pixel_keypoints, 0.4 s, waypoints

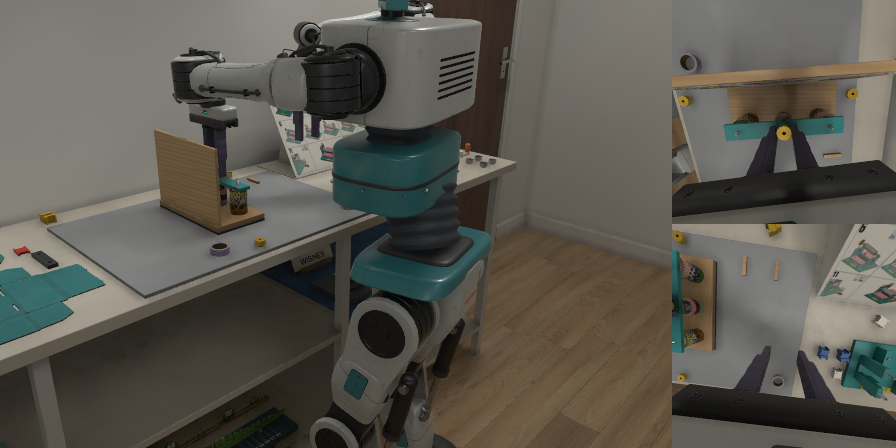R -78 -243 1603, -2 93 37, 70 -25 67, 48. L -299 -134 1485, -1 92 38, -76 -26 59, 25. Base. Camera 1359, 2 -93 -38

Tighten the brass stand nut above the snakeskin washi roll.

R471298500461368500480362500 L378349500382417497381421502 B500500500
